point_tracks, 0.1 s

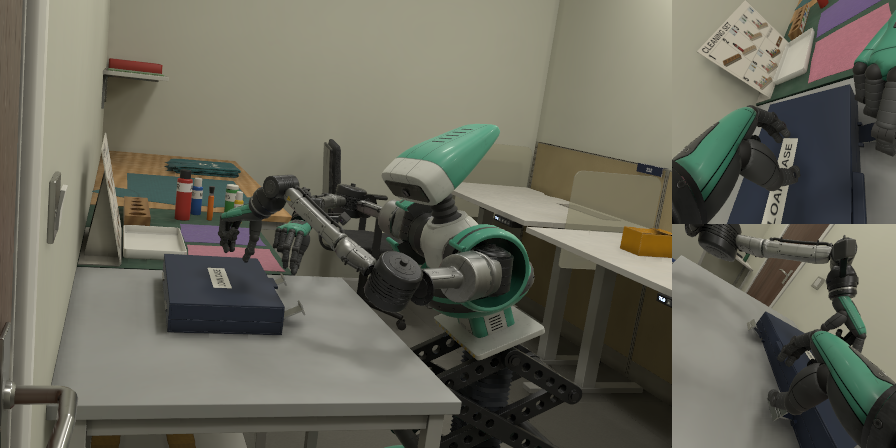R -108 104 1837, -20 94 -29, -15 -32 -94, 45, tips 15 17 124, 24 76 125, 6 77 125, -10 40 66, -21 39 60. L -229 64 1748, -24 94 26, 71 35 -61, 44, tips 15 -17 124, 23 -76 125, 6 -76 125, -10 -40 66, -21 -39 60. Base. Camera 541, 12 -97 -19
0: (301.4, 219.8, 1.872)
1: (293.5, 269.1, 1.867)
2: (288.1, 262.1, 1.807)
3: (0.015, 0.017, 0.124)
4: (0.024, 0.076, 0.125)
5: (0.006, 0.077, 0.125)
6: (-0.010, 0.040, 0.066)
7: (-0.021, 0.039, 0.060)
10: (247.4, 201.8, 1.717)
11: (245.5, 255.6, 1.728)
12: (228.1, 245.3, 1.767)
13: (0.015, -0.017, 0.124)
14: (0.023, -0.076, 0.125)
15: (0.006, -0.076, 0.125)
16: (-0.010, -0.040, 0.066)
17: (-0.021, -0.039, 0.060)
base: (0.000, 0.000, 0.000)

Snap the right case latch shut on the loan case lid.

0: (301.4, 219.7, 1.872)
1: (293.6, 269.0, 1.867)
2: (288.2, 262.0, 1.807)
10: (235.3, 199.1, 1.747)
11: (238.2, 252.3, 1.751)
12: (222.1, 245.0, 1.795)
